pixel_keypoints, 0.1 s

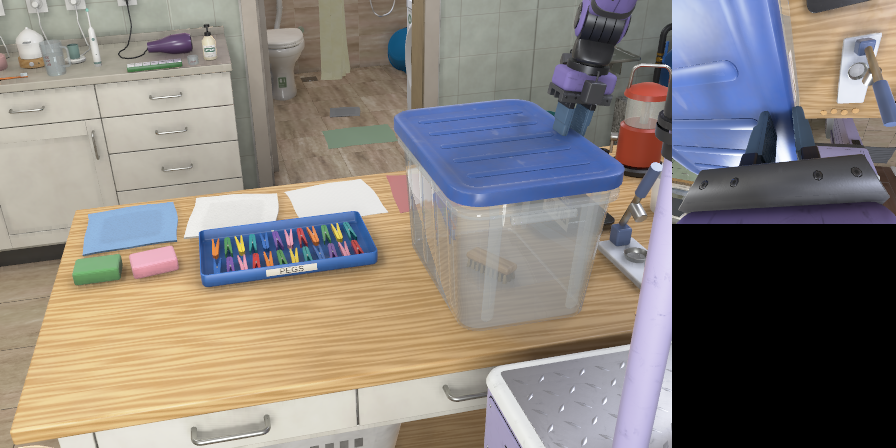R 416 -173 1271, -14 89 44, 97 4 24, 22. Camera 744, -5 -88 -47

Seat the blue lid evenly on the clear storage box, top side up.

R751257497726356499736356495
